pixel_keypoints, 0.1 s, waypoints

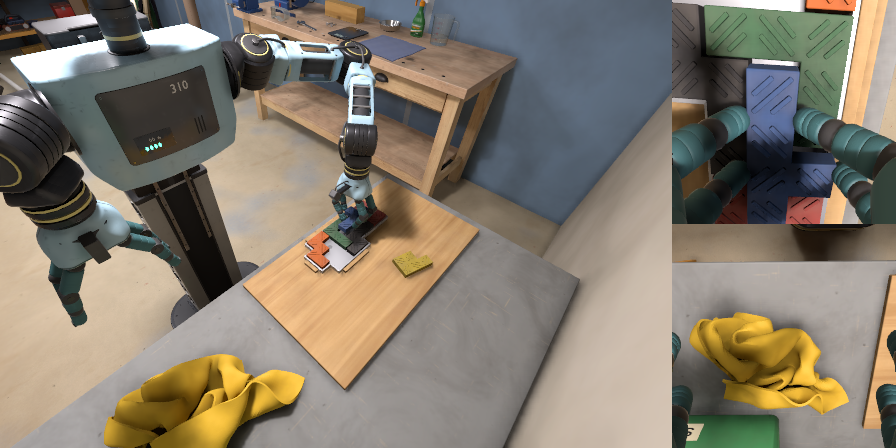R -305 78 445, -3 68 73, 68 -52 52, 112, tips 19 -66 131, 19 66 131, -19 66 131, -19 -66 131. L 41 -21 821, -5 74 68, -77 -46 44, 23, tips 19 12 129, 19 -26 131, -19 -28 131, -19 37 131. Base. Camera 634, 3 -68 -73

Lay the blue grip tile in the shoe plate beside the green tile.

R240493500237624500332541500 L519431502510484498519491506t500496499i500515496m500516496r500478496 B500499500
